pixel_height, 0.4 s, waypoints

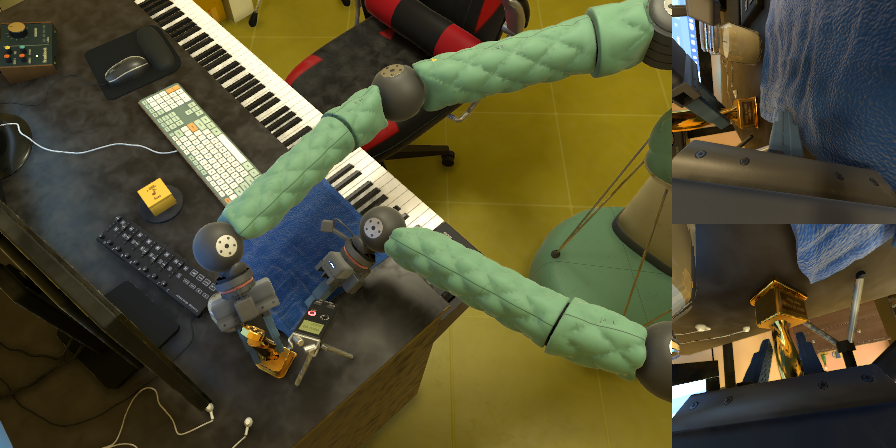R -186 922 270, 35 61 -71, 90 0 44, 34. L -111 976 382, -68 57 -46, 48 82 32, 0. Camera 993, -6 87 50, 100 7 0

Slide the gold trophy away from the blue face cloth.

R270348068501500500466 L312303008501500498500
